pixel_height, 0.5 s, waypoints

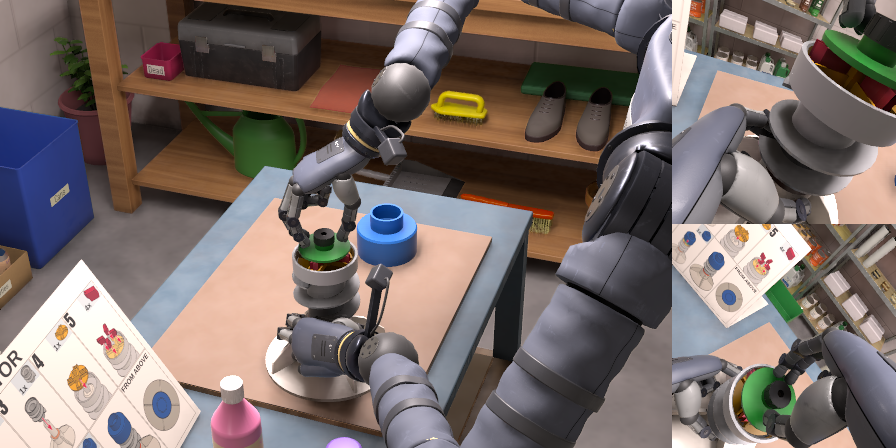R -46 816 1236, -1 100 0, -100 -1 -4, 34, tips 15 22 124, 24 71 125, 7 72 126, -10 40 66, -22 39 59. L -45 967 1229, 13 53 84, 99 0 -15, 61, tips 16 -10 124, 24 -85 125, 7 -86 125, -10 -43 56, -22 -42 51. Base. Camera 1040, -2 54 84, 100 4 0

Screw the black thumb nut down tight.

R322233224500500500501t500499500i500500500m500500500r500500500l501500499 L328327072500500500524t499514500i500488500m500486500r500500504l501502505 B500500500
